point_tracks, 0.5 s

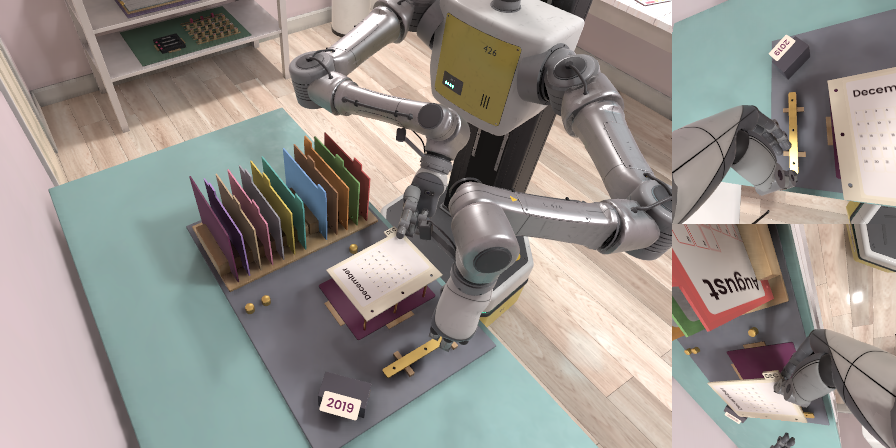R 130 22 1014, -38 75 -54, -3 57 82, 0, tips 18 45 133, 18 57 135, 7 48 68, -11 46 60. L 198 155 881, 24 18 95, 35 -93 9, 32, tips 15 -27 134, 25 -75 135, 7 -75 135, -11 -44 71. Base. Camera 853, 1 -67 -75
0: (418.2, 190.7, 1.079)
1: (401.1, 231.1, 1.006)
2: (399.7, 236.6, 1.022)
3: (0.018, 0.045, 0.133)
4: (0.018, 0.057, 0.135)
5: (0.007, 0.048, 0.068)
6: (-0.011, 0.046, 0.060)
10: (447.8, 311.8, 0.766)
11: (454.6, 298.5, 0.883)
12: (444.7, 327.2, 0.878)
13: (0.015, -0.027, 0.134)
14: (0.025, -0.075, 0.135)
15: (0.007, -0.075, 0.135)
16: (-0.011, -0.044, 0.071)
base: (0.000, 0.000, 0.000)

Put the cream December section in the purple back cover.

0: (417.6, 190.5, 1.079)
1: (400.5, 230.8, 1.006)
2: (399.1, 236.4, 1.023)
3: (0.022, 0.084, 0.110)
4: (0.028, 0.014, 0.105)
5: (0.007, 0.048, 0.069)
10: (447.8, 311.8, 0.766)
11: (454.6, 298.4, 0.883)
12: (444.7, 327.2, 0.878)
13: (0.014, -0.026, 0.134)
